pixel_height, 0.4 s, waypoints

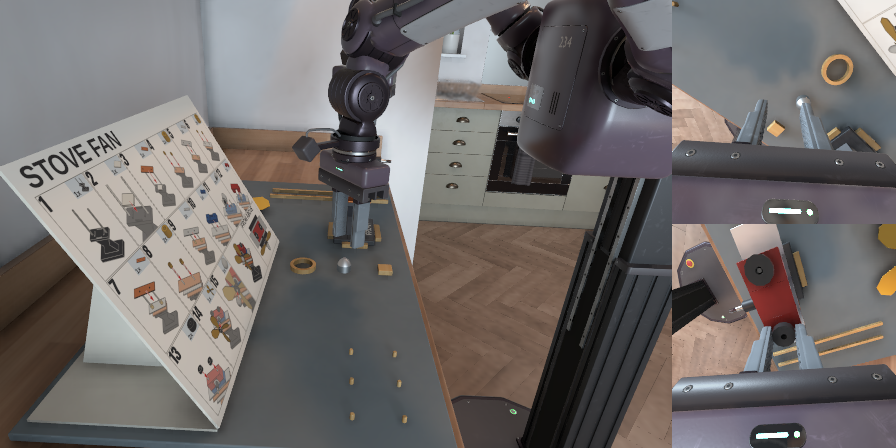R 56 174 824, 1 100 0, -96 0 28, 24. L 32 281 599, -1 100 0, -58 0 82, 36. Base. Camera 381, 2 40 91, 100 -5 0

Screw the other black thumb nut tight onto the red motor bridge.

R359133207500605501493 L347233100 B500500500
